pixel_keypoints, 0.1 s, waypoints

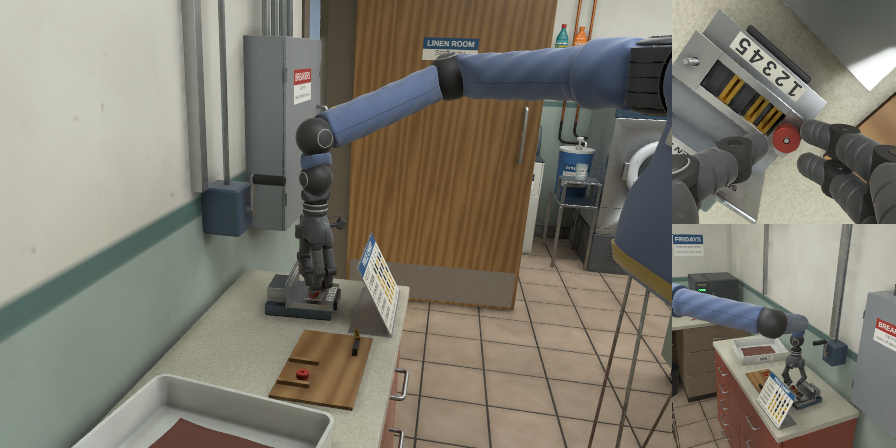R -56 144 1360, -3 95 30, 49 28 -83, 24, tips 0 -24 177, 15 23 178, -15 22 178. Camera 650, 3 -95 -30

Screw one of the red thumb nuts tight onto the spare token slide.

R478517498470583491483588507t500501500i500499500m500499500
